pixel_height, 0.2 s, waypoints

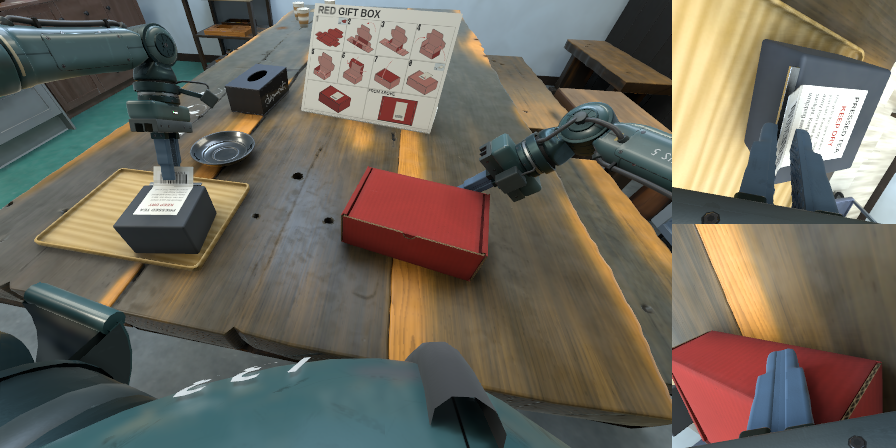R 248 364 428, -60 77 22, 72 64 -25, 0. L -311 318 432, -1 87 -49, -1 -49 -87, 12. Base. Head 18 47. Camera 417, 0 73 69, 100 0 0

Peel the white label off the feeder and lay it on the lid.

R459192054 L170171102500500500488 B500500500
